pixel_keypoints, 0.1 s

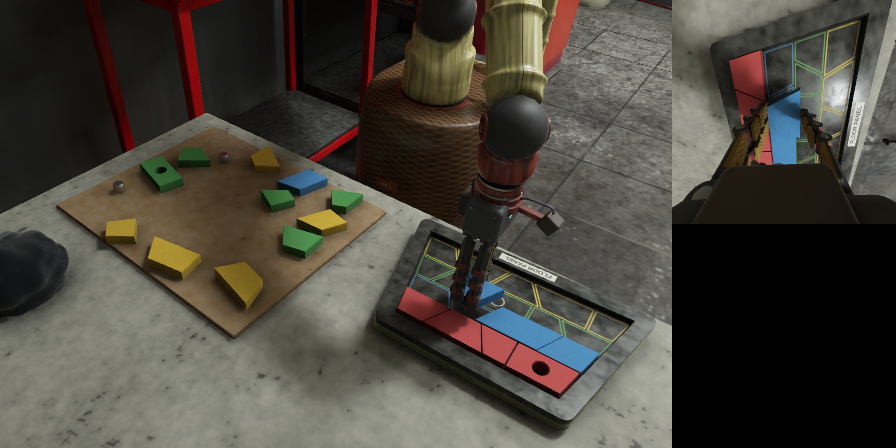R 219 94 879, -2 77 63, 59 -50 63, 50. Base. Camera 709, 2 -77 -64

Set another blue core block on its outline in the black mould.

R652503500628608502645573498 B500500500
